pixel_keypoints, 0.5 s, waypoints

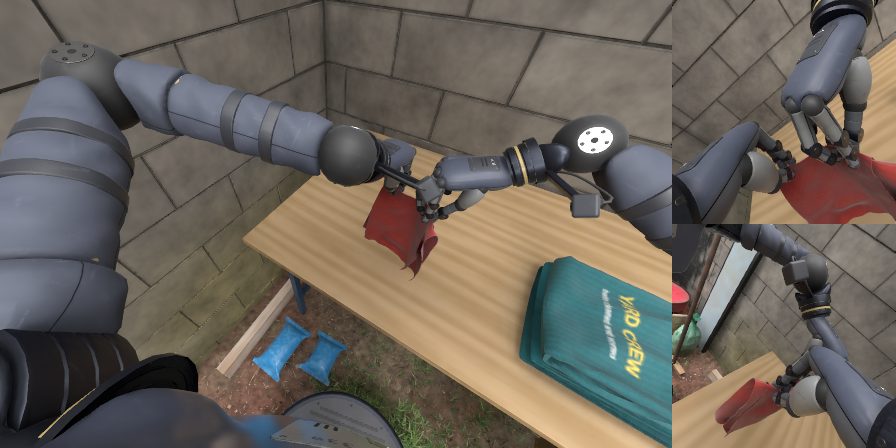R 167 -18 463, -30 57 77, -93 -34 -12, 0, tips 15 36 125, 24 49 125, 6 52 125, -10 42 56, -22 42 51. L 120 -75 512, 18 43 89, -57 78 -26, 0, tips 15 -36 125, 24 -50 126, 6 -50 126, -10 -42 56, -22 -42 51. Base. Head 18 50. Camera 1393, 0 -64 -77

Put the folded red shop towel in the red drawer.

R659413488612492487602487485t505537482i494483492m499485491r500500500l500500500 L575387470566455479570443480t504465483i495517492m498516489r500500500l501500500 B500500500 E500500
